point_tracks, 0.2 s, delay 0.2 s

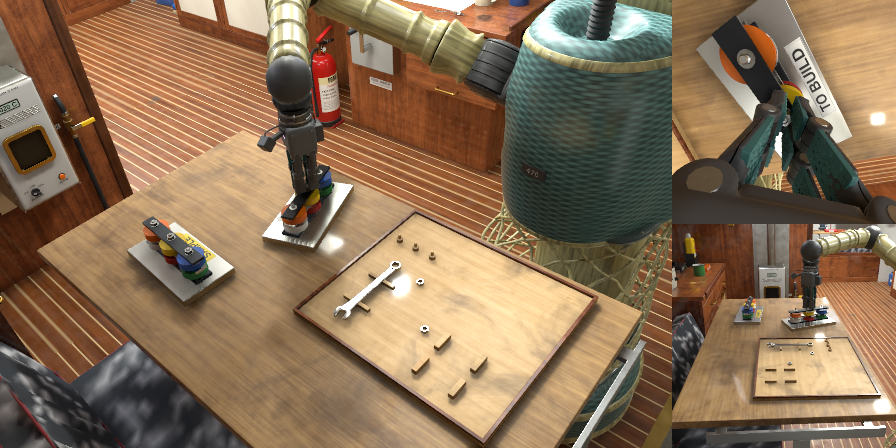R -64 -89 1216, 9 76 64, -32 -59 74, 8. Camera 1653, -9 -76 -64
0: (296.5, 130.8, 1.139)
1: (306.2, 183.9, 1.206)
2: (302.4, 176.8, 1.226)

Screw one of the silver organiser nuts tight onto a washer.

0: (296.5, 130.1, 1.137)
1: (301.3, 182.3, 1.209)
2: (306.5, 176.9, 1.221)
